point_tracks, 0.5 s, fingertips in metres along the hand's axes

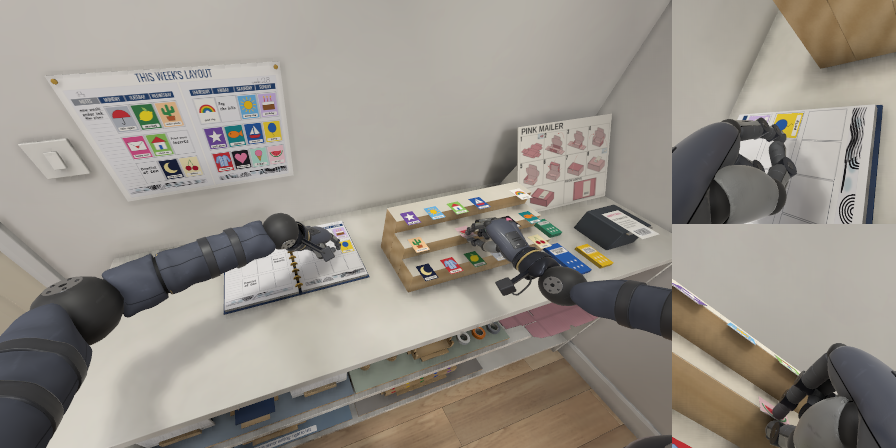R 353 32 687, -21 7 98, -20 -98 3, 0, tips 15 40 124, 16 57 126, 6 44 74, -10 40 66, -21 39 59. L -39 99 719, 2 72 69, -54 59 -60, 0, tips 33 -78 95, 29 -110 121, 6 -41 64, -10 -37 59, -22 -38 54. Base. Head -9 42. Camera 604, 0 -74 -67
0: (509.1, 233.7, 0.570)
1: (470.7, 238.9, 0.687)
2: (469.1, 231.5, 0.688)
3 thumb: (0.015, 0.040, 0.124)
4 index: (0.016, 0.057, 0.126)
5 middle: (0.006, 0.044, 0.074)
6 ring: (-0.010, 0.040, 0.066)
7 little: (-0.021, 0.039, 0.059)
10: (318.1, 228.1, 0.636)
11: (318.6, 261.7, 0.713)
12: (322.8, 256.8, 0.725)
13 thumb: (0.033, -0.078, 0.095)
14 index: (0.029, -0.110, 0.121)
15 middle: (0.006, -0.041, 0.064)
16 ring: (-0.010, -0.037, 0.059)
17 little: (-0.022, -0.038, 0.054)
base: (0.000, 0.000, 0.000)
head: (-0.155, 0.735)

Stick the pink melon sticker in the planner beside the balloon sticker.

0: (510.0, 233.0, 0.568)
1: (471.3, 238.4, 0.685)
2: (469.6, 230.9, 0.685)
3 thumb: (0.016, 0.050, 0.120)
4 index: (0.018, 0.044, 0.121)
5 middle: (0.006, 0.044, 0.071)
6 ring: (-0.010, 0.040, 0.063)
7 little: (-0.020, 0.039, 0.056)
10: (318.1, 228.3, 0.636)
11: (318.6, 261.8, 0.713)
12: (322.8, 256.9, 0.725)
13 thumb: (0.032, -0.078, 0.095)
17 little: (-0.022, -0.038, 0.055)
